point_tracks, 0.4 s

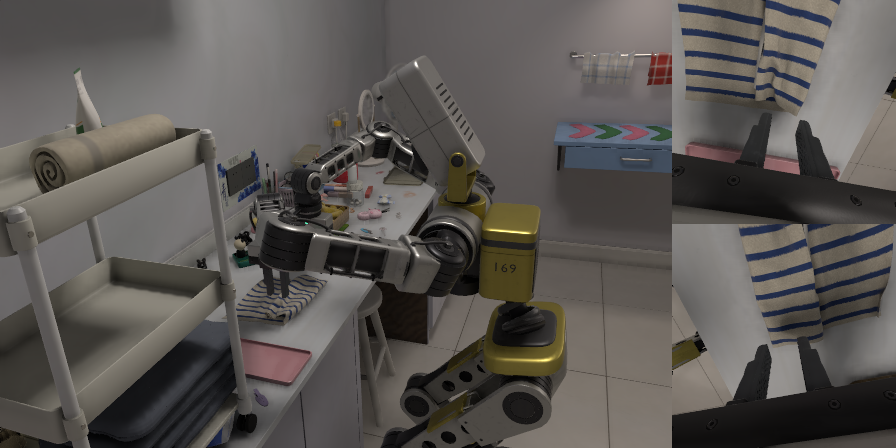R -62 87 1520, 6 92 38, -92 -10 37, 30. L -136 156 1368, 5 93 37, 92 10 -37, 28. Base. Camera 1492, -6 -93 -37
0: (307.9, 213.5, 1.474)
1: (320.1, 257.5, 1.510)
2: (302.5, 255.3, 1.529)
10: (272.1, 242.9, 1.323)
11: (286.0, 291.1, 1.359)
12: (267.8, 288.3, 1.377)
base: (0.000, 0.000, 0.000)

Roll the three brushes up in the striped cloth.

0: (303.0, 219.0, 1.504)
1: (316.0, 262.1, 1.539)
2: (297.0, 259.8, 1.558)
10: (263.8, 252.7, 1.336)
11: (277.9, 300.1, 1.372)
12: (259.9, 297.2, 1.390)
